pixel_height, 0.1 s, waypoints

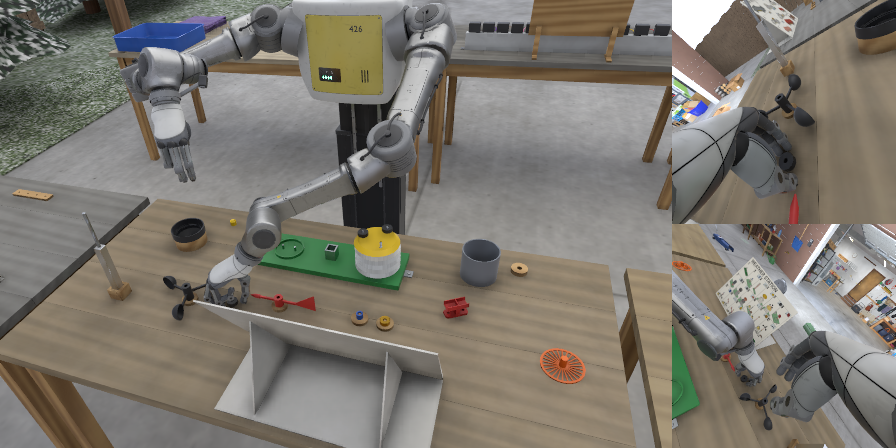R -372 525 953, 0 100 0, 19 0 -98, 33, tips 15 26 134, 25 75 135, 7 75 135, -11 44 71. L -313 831 842, 0 100 0, 98 0 19, 35, tips 14 -25 134, 26 -76 135, 7 -77 136, -11 -44 71. Base. Camera 847, -4 59 81, 100 7 0

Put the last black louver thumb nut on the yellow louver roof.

R187169322500500500499t500500500i500500500r500500500 L231299016500501499488t501493500i500505500m500507500r500500500 B500500500
